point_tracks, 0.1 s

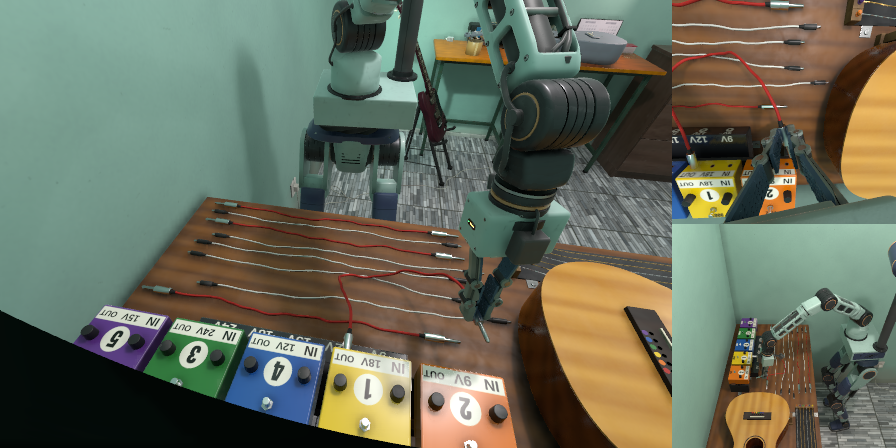R 211 122 469, 0 82 58, 100 -5 7, 12. Base. Camera 545, 1 -73 -69
0: (500.4, 242.0, 0.400)
1: (465.5, 305.5, 0.468)
2: (486.5, 304.1, 0.470)
base: (0.000, 0.000, 0.000)

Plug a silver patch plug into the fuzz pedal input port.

0: (507.6, 257.4, 0.399)
1: (472.7, 317.4, 0.468)
2: (486.5, 318.9, 0.467)
